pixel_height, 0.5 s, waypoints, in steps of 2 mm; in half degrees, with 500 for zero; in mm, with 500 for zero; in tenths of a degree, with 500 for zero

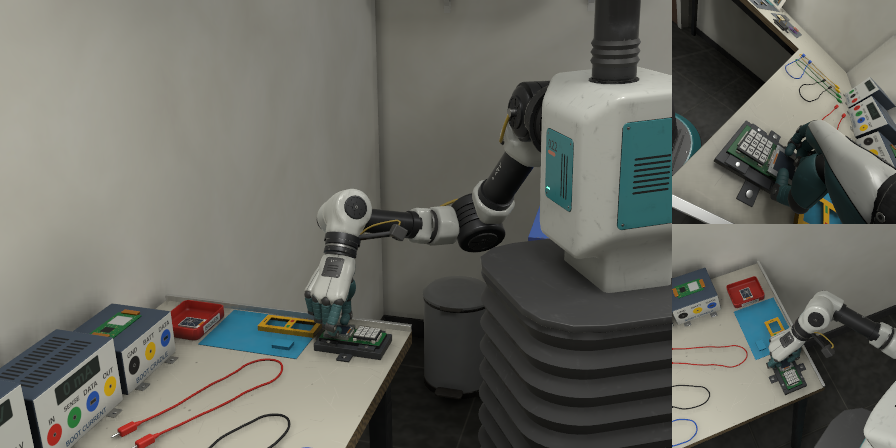R -23 663 1241, -1 100 -1, -35 -1 -94, 10, tips 17 29 103, 18 64 104, 7 44 67, -10 41 60, -22 40 54. Base. Camera 1545, -2 34 94, 100 5 0

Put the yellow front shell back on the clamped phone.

R319313456501500499522t498482510i497521512m499500506r500499504l501499503 B500500500
